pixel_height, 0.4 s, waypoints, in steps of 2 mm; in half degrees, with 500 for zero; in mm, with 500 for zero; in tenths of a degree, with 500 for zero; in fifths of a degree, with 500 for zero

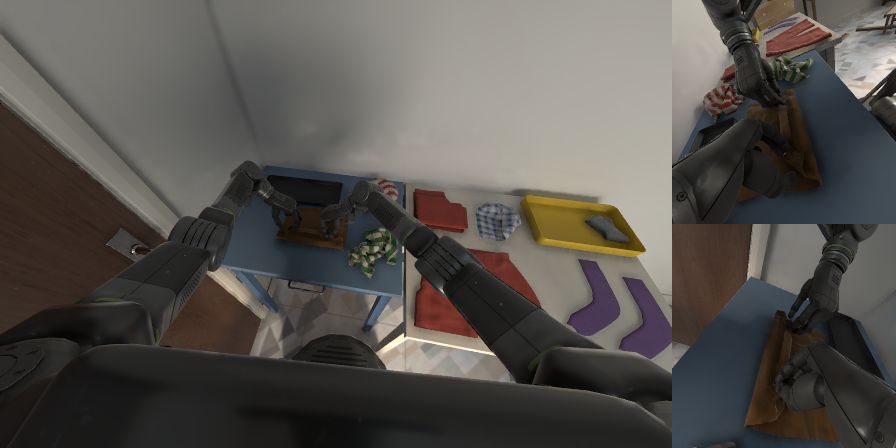R -19 674 427, -6 97 -24, -93 3 38, 0, tips 16 46 122, 21 56 125, 2 48 122, -11 43 56, -22 41 51. L -175 668 460, -2 97 -24, -100 -3 -3, 28, tips 15 -25 124, 23 -69 125, 6 -69 125, -10 -40 66, -22 -39 60. Base. Head 5 55. Camera 1477, 0 82 57, 100 0 0

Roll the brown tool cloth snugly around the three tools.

R329233401499499500501t503526485i499481492m503491495r501501500l501498501 L284223412510491500499t500501501i500500500m500499500r500500499l500500500 B500500500
